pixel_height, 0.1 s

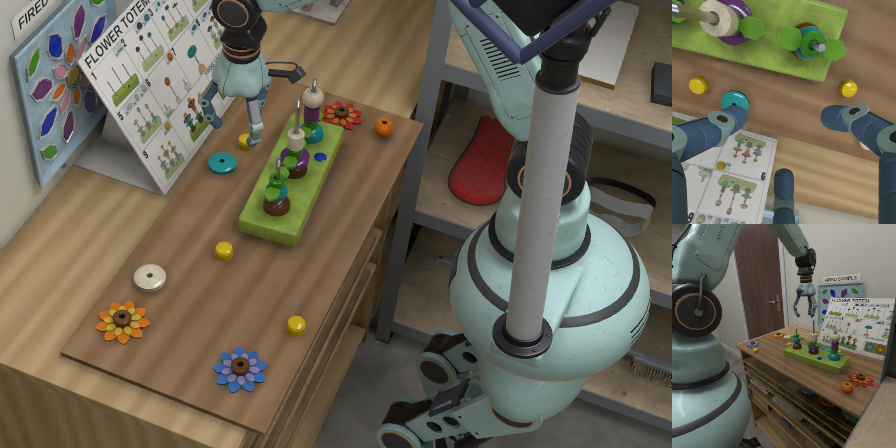R -71 1160 1260, 1 100 0, -55 1 -84, 65, tips 0 -41 147, 35 20 147, -35 20 147. Base. Camera 1378, 6 74 67, 100 -8 0

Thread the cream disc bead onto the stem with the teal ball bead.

R218153185500501500501t500500500i500500500m500500500 B500500500
